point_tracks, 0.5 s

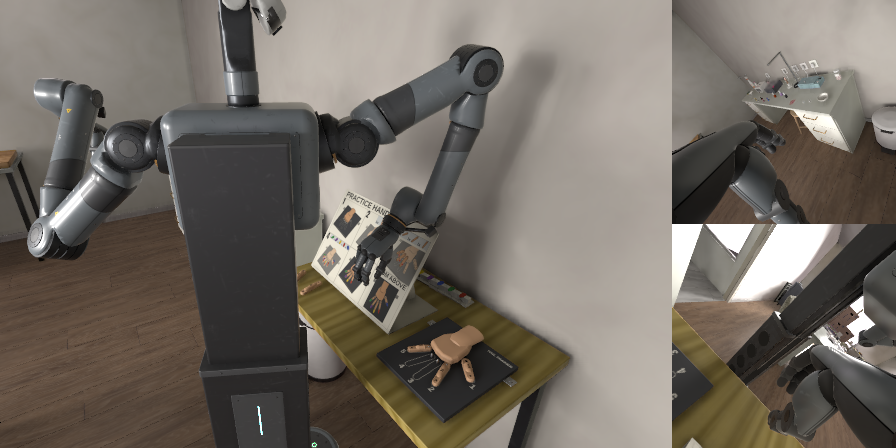R 93 139 964, -17 89 42, -76 15 -63, 33, tips 17 22 123, 26 71 125, 6 72 124, -13 40 67. L -663 -178 1049, 0 91 41, 10 41 -91, 96, tips 17 13 122, 29 -106 123, 6 -107 125, -18 -107 121. Base. Camera 716, 0 -91 -42
0: (380.2, 236.0, 0.913)
1: (376.9, 273.2, 0.980)
2: (363.0, 278.0, 0.947)
3: (0.017, 0.022, 0.123)
4: (0.026, 0.071, 0.125)
5: (0.006, 0.072, 0.124)
6: (-0.013, 0.040, 0.067)
10: (93.8, 118.4, 0.999)
11: (95.1, 166.7, 0.996)
12: (114.2, 156.3, 1.101)
13: (0.017, 0.013, 0.122)
14: (0.029, -0.106, 0.123)
15: (0.006, -0.107, 0.125)
16: (-0.018, -0.107, 0.121)
base: (0.000, 0.000, 0.000)

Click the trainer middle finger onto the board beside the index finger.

0: (360.8, 228.8, 0.942)
1: (356.8, 264.2, 1.014)
2: (348.2, 271.8, 0.971)
5: (0.006, 0.071, 0.124)
10: (93.9, 118.4, 0.999)
11: (95.2, 166.7, 0.997)
12: (114.3, 156.3, 1.102)
